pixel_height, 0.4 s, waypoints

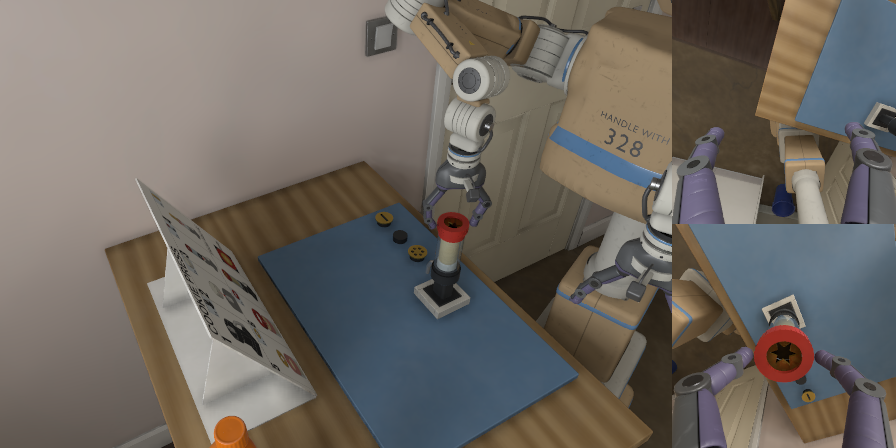R 224 732 849, 0 100 0, -100 0 -6, 66, tips 0 -42 146, 0 41 147. L 418 650 527, 0 100 0, -76 0 65, 126, tips 0 75 146, 0 -74 147. Base. Camera 978, -1 65 76, 100 2 0

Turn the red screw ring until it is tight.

R453220246499501500477t500505501i500493500 L626319328500500500500
